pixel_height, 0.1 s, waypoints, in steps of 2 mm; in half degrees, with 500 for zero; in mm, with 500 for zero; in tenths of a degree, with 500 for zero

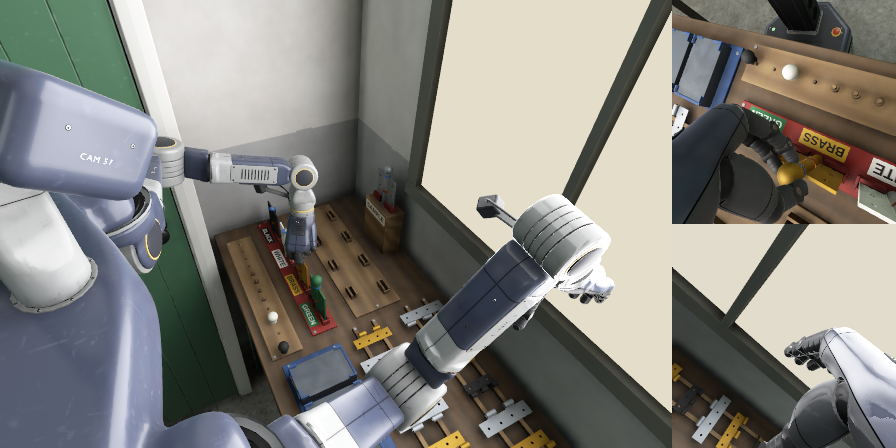R 314 490 377, 0 100 0, 83 0 55, 96, tips 15 -12 123, 21 106 124, 4 106 125, -13 107 122, -28 104 102. L -97 762 764, 6 91 41, 13 -41 90, 15, tips 21 -31 124, 25 -62 125, 4 -61 125, -10 -43 56, -22 -42 51. Base. Camera 1749, 0 66 75, 100 0 0

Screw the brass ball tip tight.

R545303629500500500500t500500500 L299249493500500500488t500501500i500499500m500500500r500500500l501501501 B500500500
